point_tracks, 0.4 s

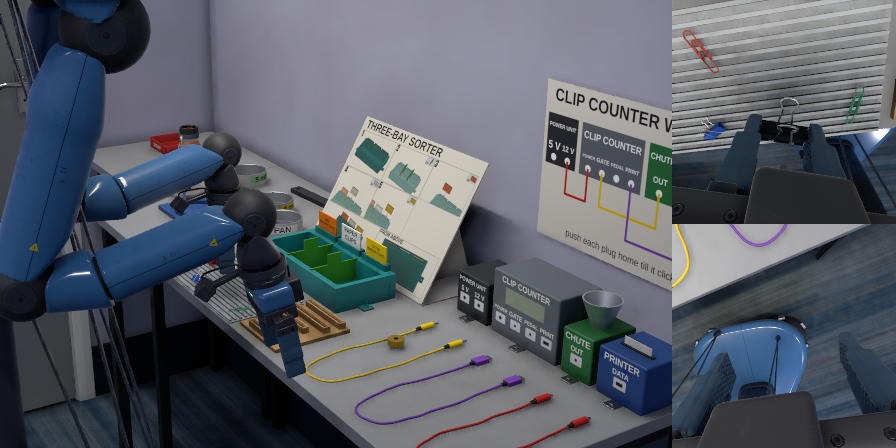R -77 188 1535, 19 89 41, 35 33 -88, 94. L -215 75 2026, 0 94 35, 23 34 -91, 40. Base. Camera 851, 0 -94 -35
0: (265.0, 279.8, 1.486)
1: (271.2, 334.4, 1.585)
2: (295.1, 368.0, 1.485)
10: (222.3, 203.4, 1.984)
11: (226.6, 267.4, 1.998)
12: (222.4, 256.1, 2.053)
base: (0.000, 0.000, 0.000)

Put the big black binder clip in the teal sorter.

0: (264.9, 279.9, 1.486)
1: (271.2, 334.4, 1.585)
2: (295.1, 368.0, 1.485)
10: (257.5, 182.9, 2.044)
11: (263.3, 244.9, 2.060)
12: (254.7, 235.2, 2.111)
